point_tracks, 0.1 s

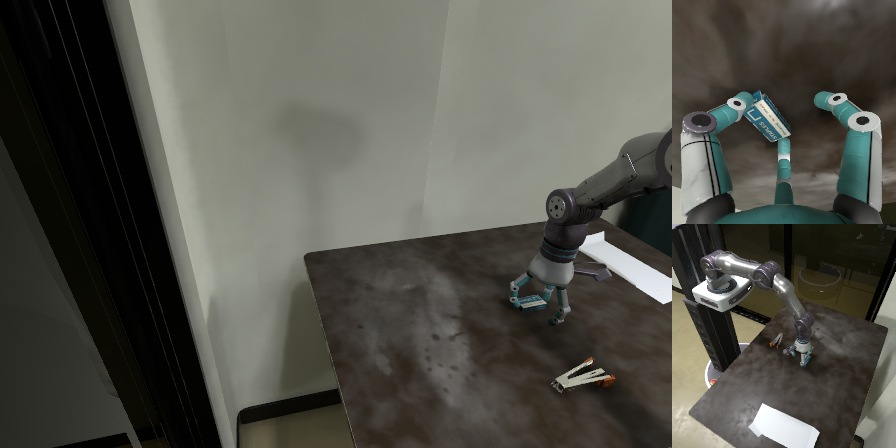R 411 167 762, 0 87 50, -72 35 -60, 67, tips 0 -40 123, 35 20 123, -35 20 123. Camera 543, 0 -87 -50
0: (554.4, 256.4, 0.702)
1: (545.2, 294.9, 0.789)
2: (528.6, 315.5, 0.736)
3: (0.000, -0.040, 0.123)
4: (0.035, 0.020, 0.123)
5: (-0.035, 0.020, 0.123)

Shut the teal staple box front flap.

0: (553.2, 257.9, 0.705)
1: (543.3, 297.1, 0.788)
2: (528.5, 315.4, 0.742)
3: (0.000, -0.035, 0.123)
4: (0.029, 0.016, 0.123)
5: (-0.029, 0.016, 0.122)
